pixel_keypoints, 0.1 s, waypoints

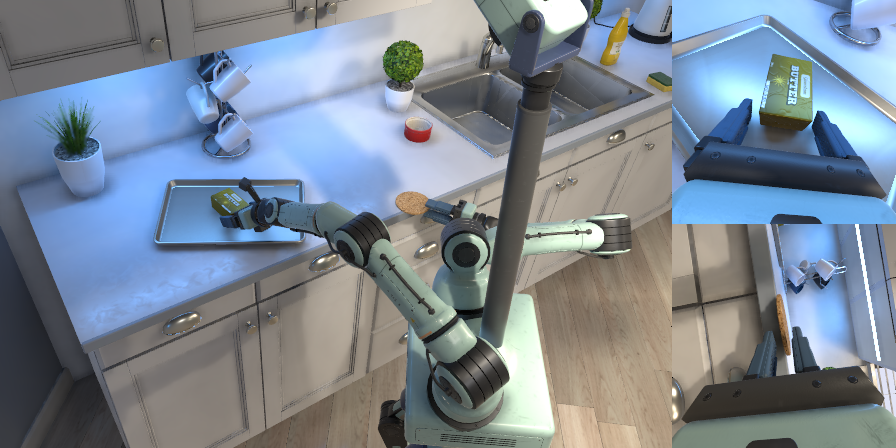R 264 -43 1686, -89 -32 32, 3 -75 -66, 25. L -258 -27 1602, -58 0 82, 74 -42 53, 85. Camera 1070, 4 -75 -66

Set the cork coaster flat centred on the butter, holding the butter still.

R632496500590483499592469502 L424483501417472499387494503
